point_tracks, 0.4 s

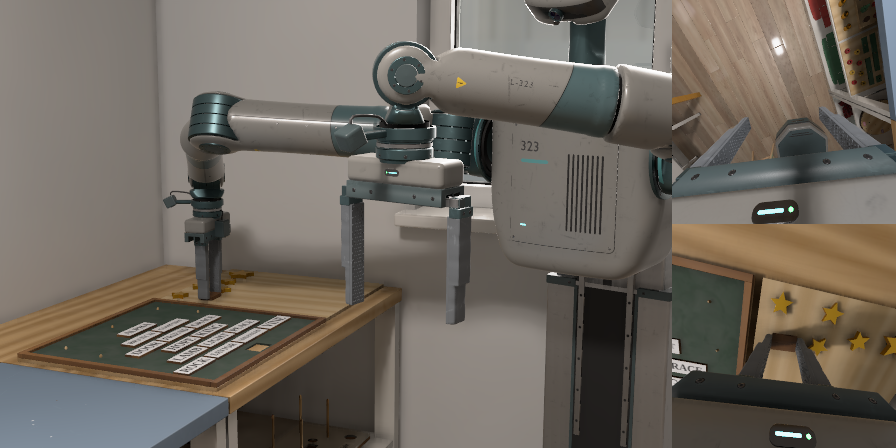R -275 145 2269, 0 98 18, 34 -17 92, 45. L 77 89 1189, 0 98 18, -78 -11 61, 128. Camera 572, 0 -98 -18
0: (207.2, 235.4, 2.248)
1: (201.8, 292.9, 2.239)
2: (215.4, 286.2, 2.299)
10: (403.1, 197.4, 1.167)
11: (351.1, 291.6, 1.234)
12: (457.7, 311.6, 1.143)

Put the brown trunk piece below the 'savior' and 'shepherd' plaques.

0: (210.8, 228.7, 2.208)
1: (206.4, 286.7, 2.203)
2: (218.0, 281.0, 2.254)
10: (403.3, 197.3, 1.167)
11: (351.1, 291.4, 1.234)
12: (457.9, 311.6, 1.144)
